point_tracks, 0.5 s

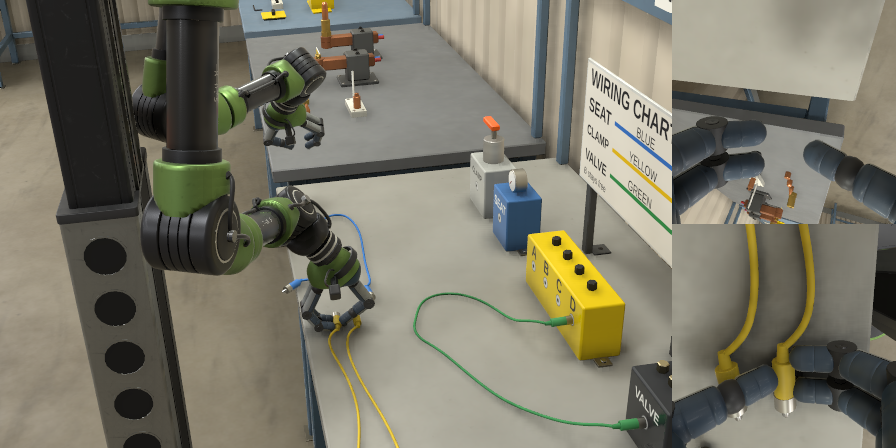R 2 179 1542, 5 89 45, -99 10 -9, 7, tips 0 -12 127, 12 12 130, -12 12 130. L -78 -173 1954, 26 51 82, -96 22 17, 23, tips 0 21 129, 12 -19 130, -12 -19 130. Base. Camera 849, -5 -89 -45
0: (332.5, 265.6, 1.488)
1: (343.9, 324.8, 1.543)
2: (328.6, 326.5, 1.541)
3: (0.000, -0.012, 0.127)
4: (0.012, 0.012, 0.130)
5: (-0.012, 0.012, 0.130)
10: (283.1, 111.5, 1.856)
11: (290.5, 147.0, 1.958)
12: (309.1, 142.4, 1.951)
13: (0.000, 0.021, 0.129)
14: (0.012, -0.019, 0.130)
15: (-0.012, -0.019, 0.130)
base: (0.000, 0.000, 0.000)

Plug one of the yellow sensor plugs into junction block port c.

0: (341.2, 248.6, 1.447)
1: (360.7, 302.9, 1.513)
2: (349.2, 304.2, 1.516)
3: (0.000, -0.004, 0.123)
4: (0.012, 0.004, 0.126)
5: (-0.012, 0.004, 0.126)
10: (283.2, 111.6, 1.856)
11: (290.4, 147.1, 1.958)
12: (309.3, 142.4, 1.951)
13: (0.000, 0.021, 0.130)
14: (0.012, -0.020, 0.130)
15: (-0.012, -0.020, 0.130)
